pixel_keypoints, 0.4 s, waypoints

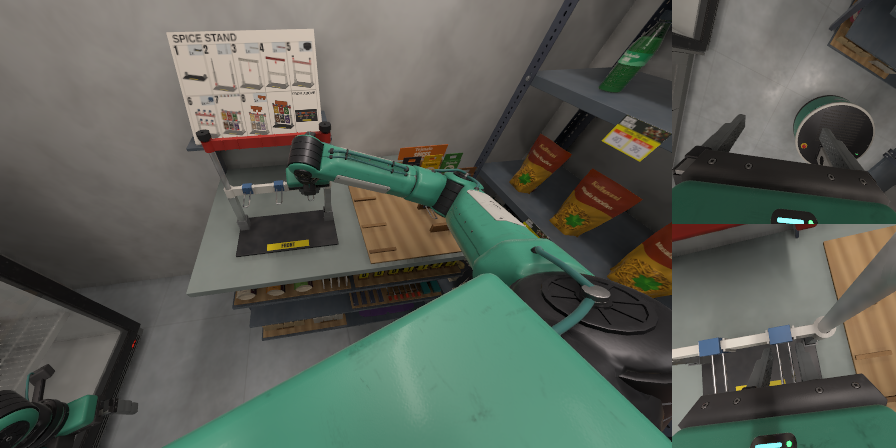R -81 -106 693, -7 19 98, 99 -11 10, 34. L -521 442 495, 0 66 75, 90 -32 29, 110. Base. Head -26 49. Camera 1487, 0 -66 -75

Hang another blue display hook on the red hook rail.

R471420477464446480482443481 L213797500299771500229822499 E501500
